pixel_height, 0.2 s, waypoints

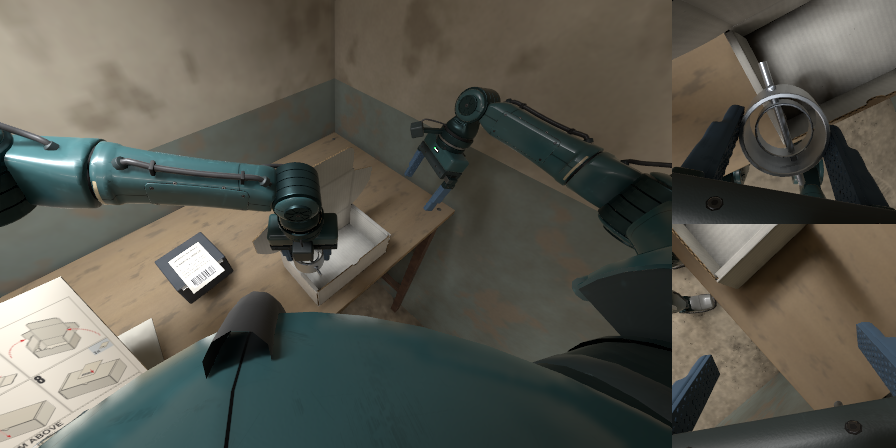R 202 454 476, -30 95 -7, -21 0 98, 110. L -55 453 287, -2 99 17, 100 1 3, 62. Base. Camera 614, 0 78 63, 100 0 0

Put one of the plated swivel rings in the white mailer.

R418187160 L325241141501504500490 B500500500
